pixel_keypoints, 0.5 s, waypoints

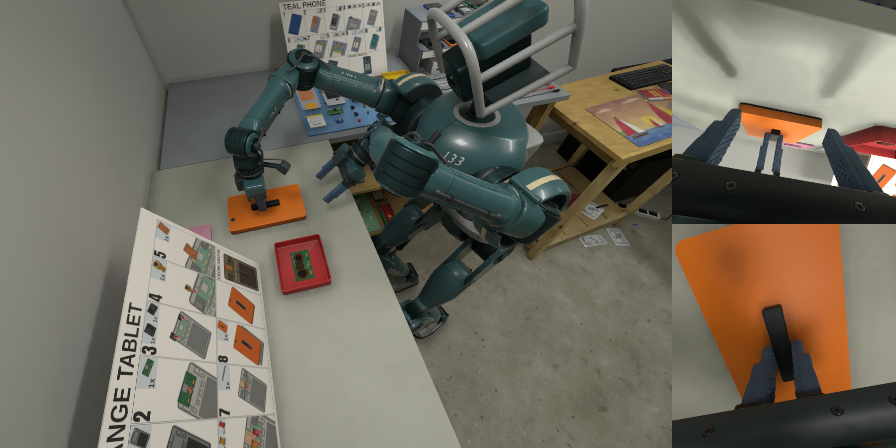R -207 -57 850, 2 61 80, 25 77 -59, 17. L -33 -106 862, -71 57 42, 25 76 -60, 86. Base. Camera 1516, -1 -61 -79

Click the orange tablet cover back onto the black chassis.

R415421501425457509427481493 L518401500 B500500500
